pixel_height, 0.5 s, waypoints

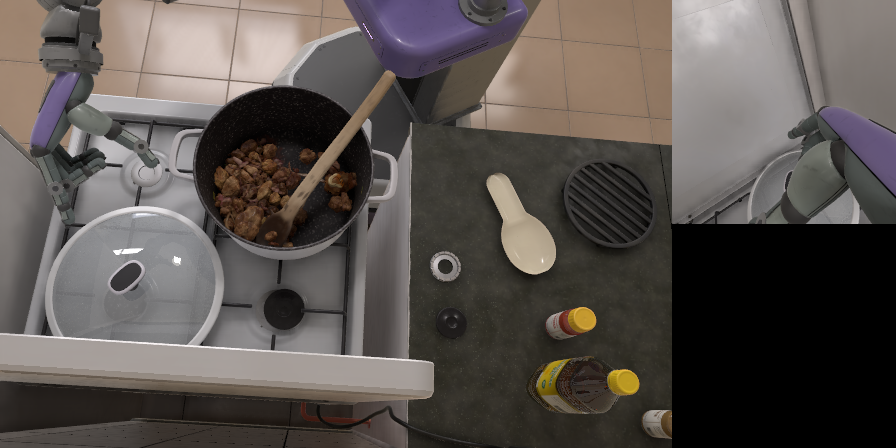R -226 611 243, 56 57 -60, -75 4 -67, 65, tips 15 -10 122, 16 103 119, 6 38 90, -9 33 84, -20 34 78. Camera 825, 7 95 32, 100 -7 0

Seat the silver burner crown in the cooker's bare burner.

R136192209504494511486t500511500i499491503m501498497r500498494l502498493
